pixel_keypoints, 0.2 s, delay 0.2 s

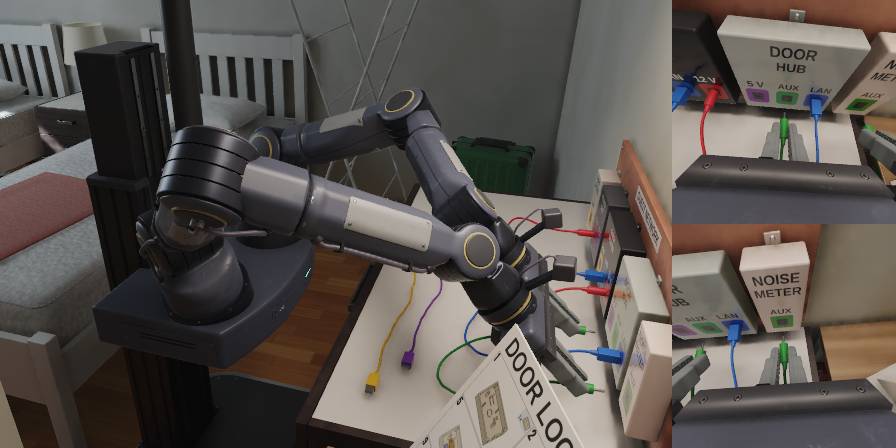R 304 198 714, 67 73 13, -30 43 -85, 11. L 341 145 823, 71 70 10, -30 43 -86, 11. Base. Camera 610, 0 -90 -44

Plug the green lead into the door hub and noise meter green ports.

R701638490758731485760746498 L695566490751657495750646484 B500500500
